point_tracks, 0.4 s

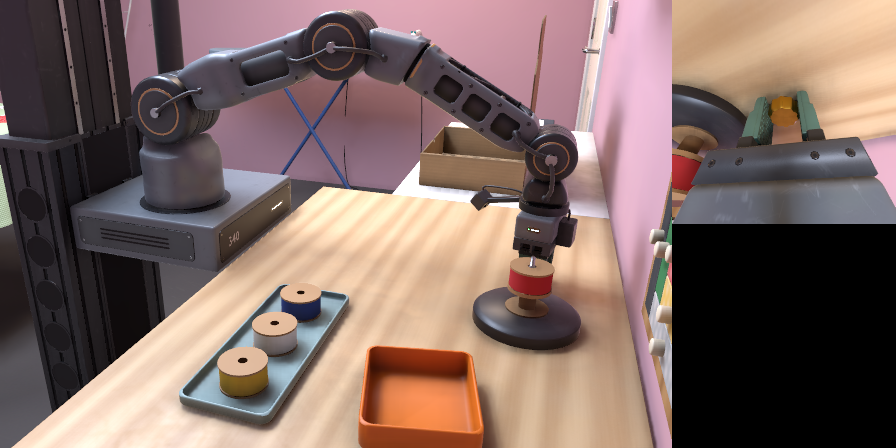R 303 74 923, -1 93 37, 51 -32 80, 32. Base. Camera 426, 0 -93 -37
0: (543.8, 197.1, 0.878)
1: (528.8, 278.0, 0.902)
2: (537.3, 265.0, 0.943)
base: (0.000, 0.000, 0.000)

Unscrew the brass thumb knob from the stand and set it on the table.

0: (543.9, 198.1, 0.878)
1: (525.2, 284.1, 0.886)
2: (540.2, 261.1, 0.960)
